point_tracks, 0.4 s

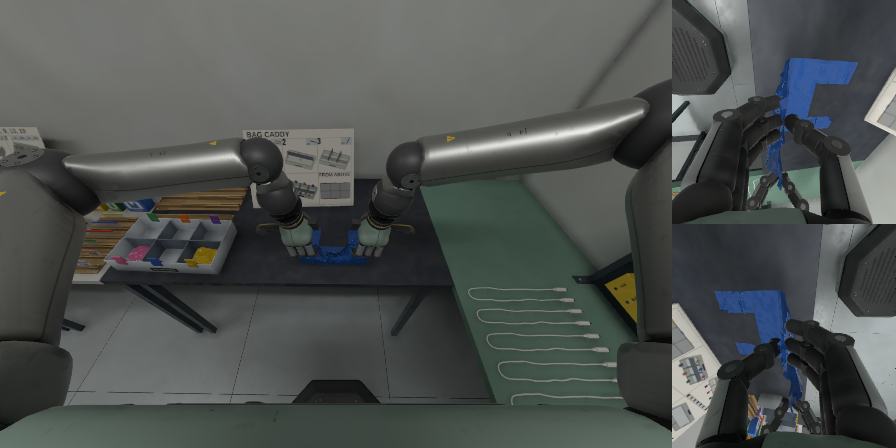R 76 63 631, -14 50 85, 0 86 -51, 0, tips 0 -9 144, 23 11 147, 0 8 146, -23 10 147. L -79 62 630, 14 51 85, 2 -86 51, 0, tips 0 9 144, 23 -11 147, 0 -8 146, -23 -10 147. Base. Head 0 49. Camera 1430, 0 -66 -75
0: (374.3, 224.3, 0.528)
1: (361.7, 242.2, 0.636)
2: (362.1, 248.7, 0.626)
3: (0.000, -0.009, 0.144)
4: (0.023, 0.011, 0.147)
5: (0.000, 0.008, 0.146)
6: (-0.023, 0.010, 0.147)
10: (294.1, 223.8, 0.528)
11: (307.2, 242.0, 0.635)
12: (306.6, 248.5, 0.625)
13: (0.000, 0.009, 0.144)
14: (0.023, -0.011, 0.147)
15: (0.000, -0.008, 0.146)
16: (-0.023, -0.010, 0.147)
base: (0.000, 0.000, 0.000)
head: (0.000, 0.852)

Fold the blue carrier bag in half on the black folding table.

0: (371.4, 207.5, 0.563)
1: (360.5, 232.3, 0.662)
2: (361.0, 237.8, 0.650)
3: (0.000, -0.008, 0.144)
4: (0.023, 0.012, 0.147)
5: (0.000, 0.006, 0.145)
6: (-0.023, 0.009, 0.147)
10: (296.8, 206.9, 0.563)
11: (308.2, 231.8, 0.662)
12: (307.6, 237.4, 0.650)
13: (0.000, 0.008, 0.144)
15: (0.000, -0.006, 0.145)
